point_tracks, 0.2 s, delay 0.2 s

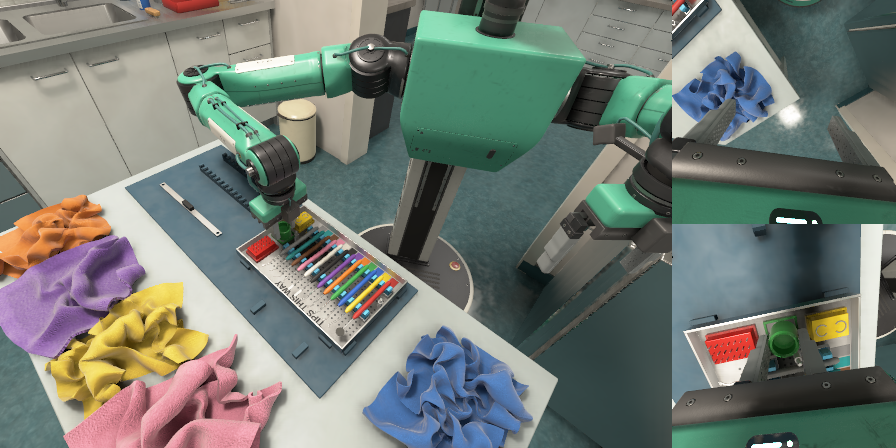R -118 9 745, -5 57 82, 70 -57 43, 33. L 344 52 450, -4 68 73, 100 1 5, 110. Base. Camera 598, 5 -68 -73
0: (277.2, 192.5, 0.647)
1: (273.0, 233.9, 0.734)
2: (291.2, 220.3, 0.757)
10: (655.8, 196.0, 0.362)
11: (635.0, 261.7, 0.454)
12: (542.7, 261.2, 0.447)
base: (0.000, 0.000, 0.000)

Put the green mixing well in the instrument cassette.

0: (277.2, 192.5, 0.650)
1: (274.6, 234.2, 0.736)
2: (289.4, 223.4, 0.755)
10: (655.8, 195.9, 0.362)
11: (635.0, 261.6, 0.454)
12: (542.7, 261.2, 0.447)
